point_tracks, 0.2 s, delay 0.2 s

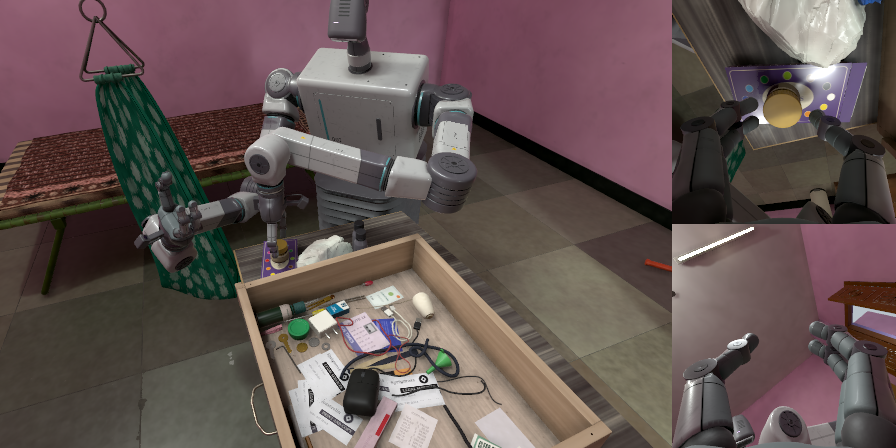R -289 -54 714, 34 -50 -80, 59 77 -24, 56, tips 0 -37 146, 12 36 146, -12 36 147. L -147 45 973, 0 80 60, 0 60 -80, 56, tips 0 37 145, 12 -36 147, -12 -36 147. Camera 673, -3 -81 -58
0: (175.1, 226.3, 0.810)
1: (165.8, 177.9, 0.724)
2: (186.2, 209.5, 0.705)
3: (0.000, -0.037, 0.146)
4: (0.012, 0.036, 0.146)
5: (-0.012, 0.036, 0.147)
10: (271.2, 201.0, 0.900)
11: (273.8, 251.4, 0.942)
12: (277.4, 231.8, 1.003)
13: (0.000, 0.037, 0.145)
14: (0.012, -0.036, 0.147)
15: (-0.012, -0.036, 0.147)

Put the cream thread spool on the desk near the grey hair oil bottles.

0: (175.0, 226.2, 0.810)
1: (165.7, 177.8, 0.724)
2: (186.2, 209.4, 0.705)
5: (-0.012, 0.037, 0.147)
10: (272.1, 180.4, 0.862)
11: (275.3, 234.7, 0.902)
12: (278.9, 213.9, 0.967)
13: (0.000, 0.040, 0.145)
14: (0.012, -0.038, 0.147)
15: (-0.012, -0.039, 0.147)
